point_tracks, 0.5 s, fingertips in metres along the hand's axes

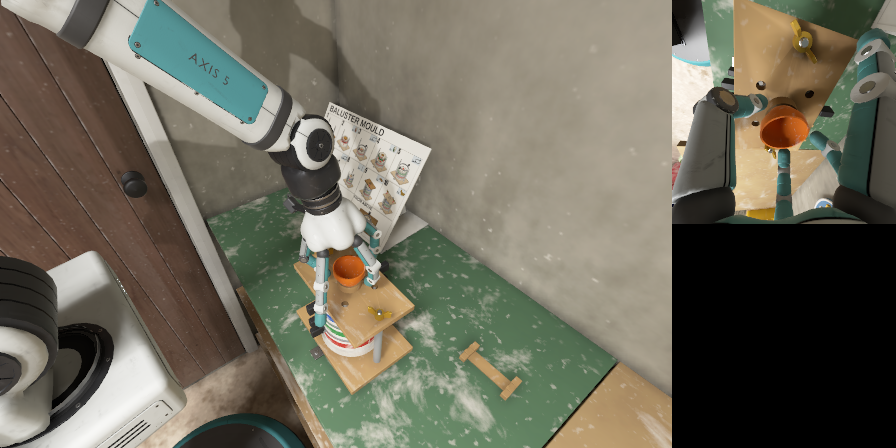R 23 80 569, 28 74 61, 95 -13 -27, 71, tips 0 -44 146, 106 -34 135, 25 35 147, -25 35 147, -106 -34 135. Base. Camera 645, -6 -75 -66
0: (328.6, 217.2, 0.495)
1: (324.0, 270.5, 0.581)
2: (373.4, 265.6, 0.556)
3 thumb: (0.000, -0.044, 0.146)
4 index: (0.106, -0.034, 0.135)
5 middle: (0.025, 0.035, 0.147)
6 ring: (-0.025, 0.035, 0.147)
7 little: (-0.106, -0.034, 0.135)
base: (0.000, 0.000, 0.000)

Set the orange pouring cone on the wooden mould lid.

0: (327.5, 200.4, 0.475)
1: (322.6, 258.3, 0.561)
2: (374.4, 252.5, 0.536)
4 index: (0.113, -0.036, 0.128)
5 middle: (0.026, 0.036, 0.147)
6 ring: (-0.026, 0.036, 0.147)
7 little: (-0.113, -0.037, 0.128)
base: (0.000, 0.000, 0.001)
